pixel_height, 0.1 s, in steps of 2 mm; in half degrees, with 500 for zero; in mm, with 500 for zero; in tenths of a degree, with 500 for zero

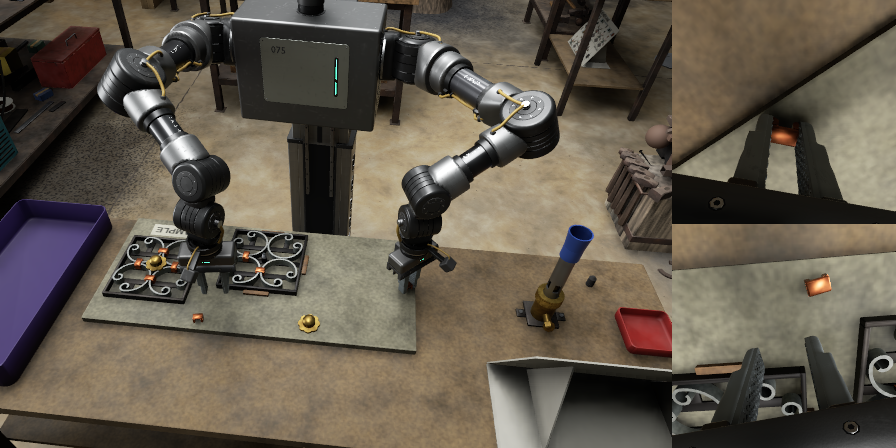R -245 853 703, 0 100 0, -100 0 -5, 35. L 189 904 760, 0 100 0, -80 0 -59, 20. Base. Camera 1798, 2 68 73, 100 -2 0

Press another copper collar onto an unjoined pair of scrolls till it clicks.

R196302467499494500500 L407276461500499500489
